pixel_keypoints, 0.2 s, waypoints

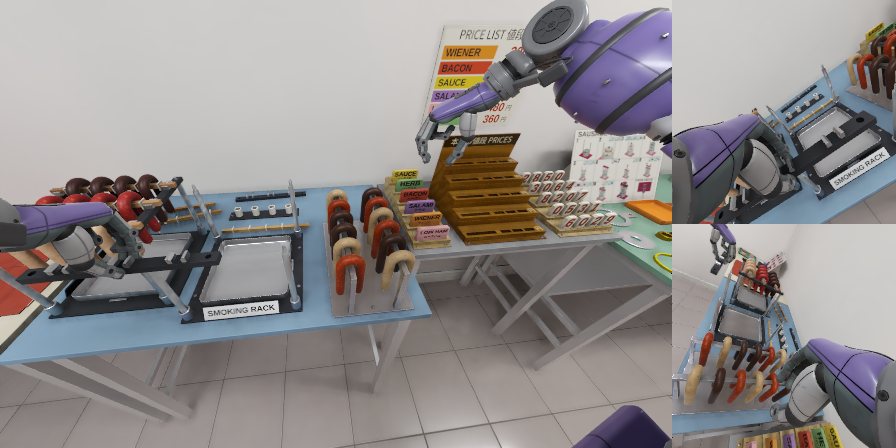R 217 -141 473, 0 76 65, -92 -25 30, 30, tips 15 24 124, 24 70 125, 7 69 125, -10 40 66. L -324 58 339, -1 73 69, 11 68 -72, 15, tips 15 -31 124, 24 -61 125, 6 -61 125, -10 -42 56. Base. Camera 1312, 0 -76 -64

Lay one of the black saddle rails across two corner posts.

R621303499616402497588395501t500501500i500500500m500500500r500500500 L273435546323540551328526519t502478492i498511496m499511495r500501501 B500500500
